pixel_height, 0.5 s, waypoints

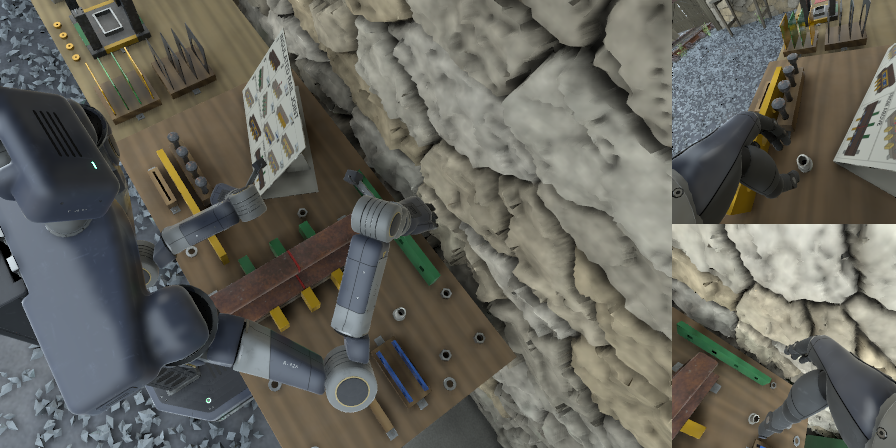R 198 899 390, 0 100 0, 83 0 56, 96, tips 15 -12 123, 21 106 124, 4 106 125, -13 107 122, -28 104 102. L -198 1158 568, 19 96 22, 91 -9 -40, 38, tips 15 -21 124, 23 -73 125, 6 -73 125, -10 -40 66, -22 -39 59. Base. Camera 1286, 6 91 40, 100 -7 0

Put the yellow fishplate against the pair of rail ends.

R399226387 L209197116497436506499t500500500r500500500l500500500 B500500500
